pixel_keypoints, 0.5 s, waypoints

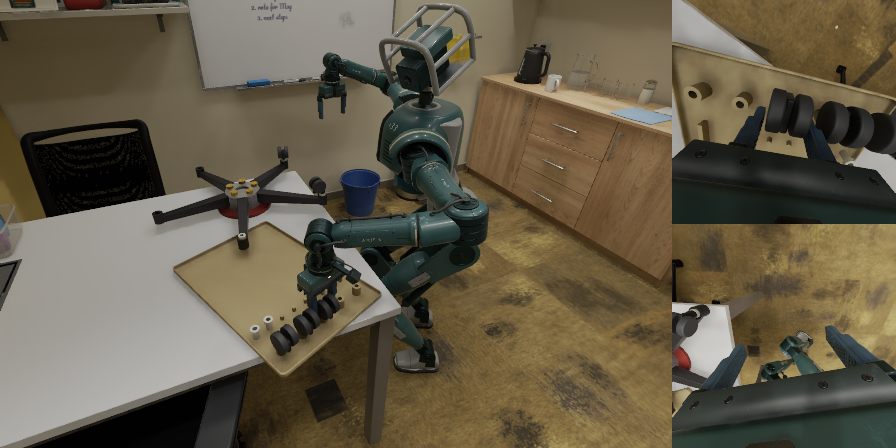R -16 -479 1608, 0 83 56, 77 -36 53, 110. L -33 197 911, 1 82 57, -69 41 -59, 51. Base. Camera 733, -1 -83 -56

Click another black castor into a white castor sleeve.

R495291500 L484561496478625502494607491 B500500500
